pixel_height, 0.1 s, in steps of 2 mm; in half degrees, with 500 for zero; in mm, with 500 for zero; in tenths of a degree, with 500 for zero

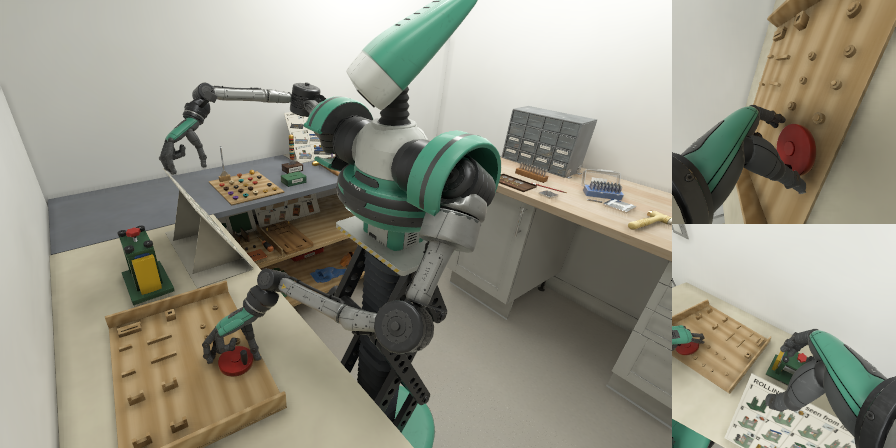R -418 389 1039, 21 94 -27, -78 0 -62, 72, tips 15 3 124, 24 91 126, 6 90 125, -10 41 66, -21 39 60. L -238 739 664, 2 94 -34, 100 -1 3, 96, tips 15 10 124, 24 -103 125, 6 -103 125, -10 -40 66, -21 -39 60. Base. Camera 1631, 1 48 88, 100 -2 0

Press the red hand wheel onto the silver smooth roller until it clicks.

R187165621500500500501t500500500i500500500m500500500l500500500 L234356443500500500500t500500501i500499500r500500500l501500500 B500500500
